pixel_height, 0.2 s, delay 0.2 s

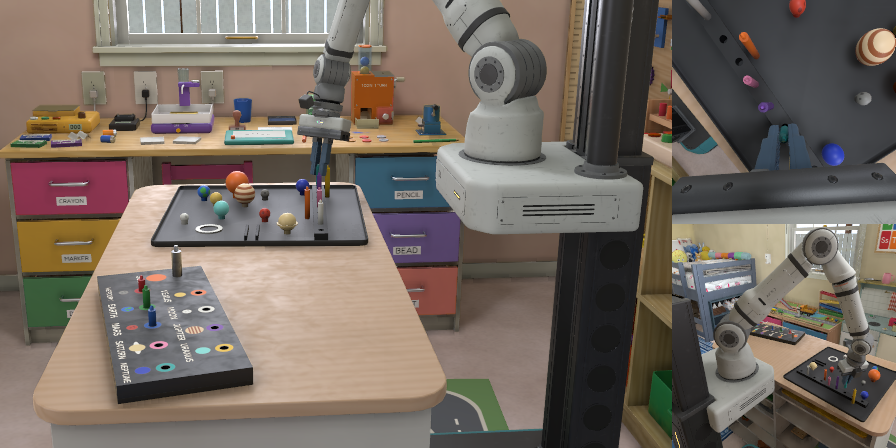R -36 471 1913, -13 96 -24, -88 0 47, 10. Base. Camera 553, 0 30 95, 100 -1 0

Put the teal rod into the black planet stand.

R312140160500500500491 B500500500
